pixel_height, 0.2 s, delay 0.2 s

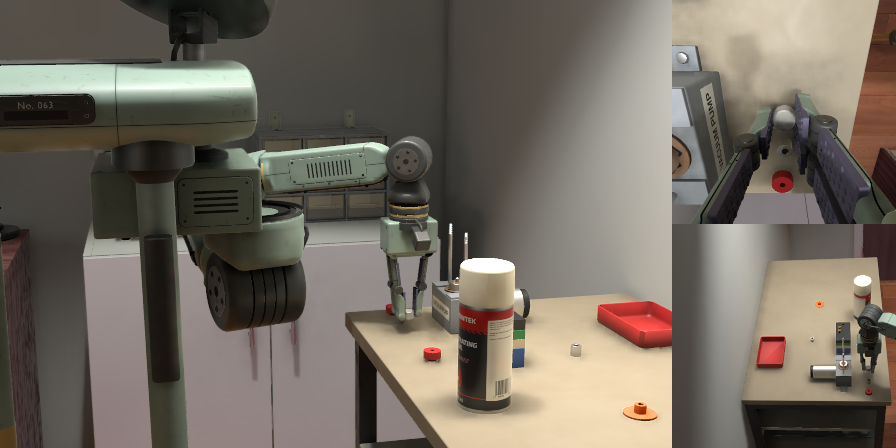R 117 442 1489, 0 100 0, -98 0 -21, 18. Base. Camera 486, 0 20 98, 100 1 0

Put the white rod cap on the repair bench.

R407319020500500500482 B500500500
